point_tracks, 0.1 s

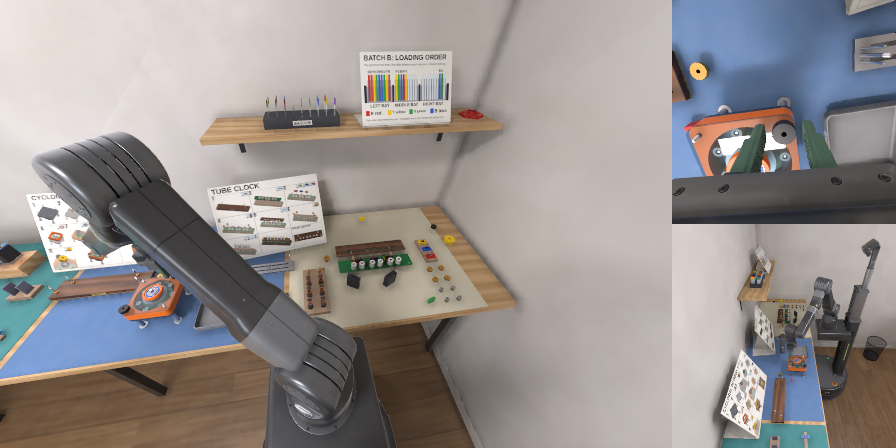R -531 163 736, 0 75 66, 100 -6 7, 39. Base. Head -9 41. Camera 723, 0 -75 -66
0: (154.0, 248.1, 0.657)
1: (164.2, 273.4, 0.734)
2: (183.0, 271.9, 0.739)
base: (0.000, 0.000, 0.000)
head: (-0.149, 0.722)

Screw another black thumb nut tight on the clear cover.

0: (153.9, 248.2, 0.656)
1: (163.3, 275.5, 0.728)
2: (183.6, 270.2, 0.744)
